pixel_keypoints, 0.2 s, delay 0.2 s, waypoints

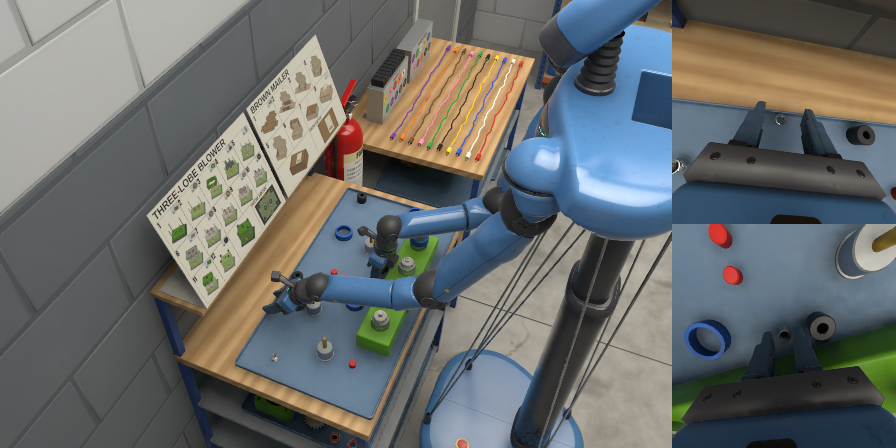R 130 154 1972, -10 64 76, 54 -61 58, 28. L -184 230 1869, -62 27 74, 45 -64 62, 51. Base. Camera 1557, -2 -70 -71

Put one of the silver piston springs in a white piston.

R547543507537585507544570507 L460603500 B500500500
